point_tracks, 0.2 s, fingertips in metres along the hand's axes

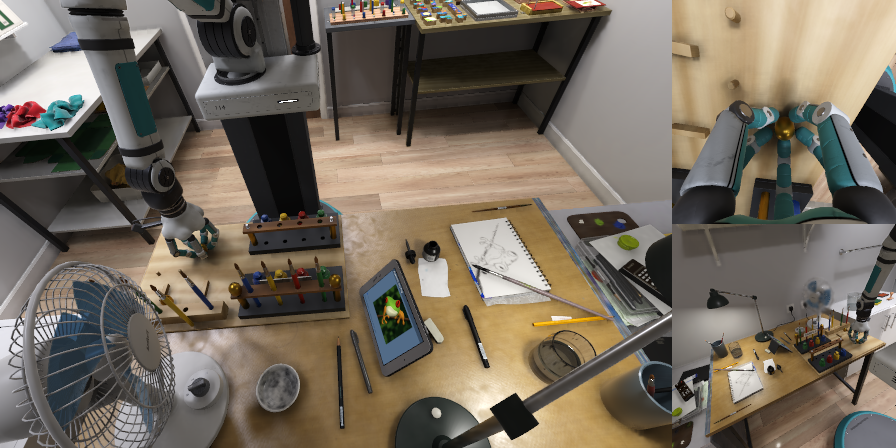R -360 62 825, 7 65 76, 63 -62 47, 31, tips 0 -24 147, 22 -7 146, 14 19 146, -14 19 146, -22 -7 146. Base. Camera 668, -7 -65 -76
0: (179.1, 216.5, 0.733)
1: (191.5, 252.8, 0.813)
2: (207.4, 240.2, 0.837)
3 thumb: (0.000, -0.024, 0.147)
4 index: (0.022, -0.007, 0.146)
5 middle: (0.014, 0.019, 0.146)
6 ring: (-0.014, 0.019, 0.146)
7 little: (-0.022, -0.007, 0.146)
base: (0.000, 0.000, 0.000)

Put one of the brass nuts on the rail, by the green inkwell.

0: (179.1, 216.2, 0.733)
1: (191.5, 252.5, 0.813)
2: (207.2, 240.1, 0.836)
3 thumb: (0.000, -0.022, 0.147)
4 index: (0.021, -0.007, 0.146)
5 middle: (0.013, 0.018, 0.146)
6 ring: (-0.013, 0.018, 0.146)
7 little: (-0.021, -0.007, 0.146)
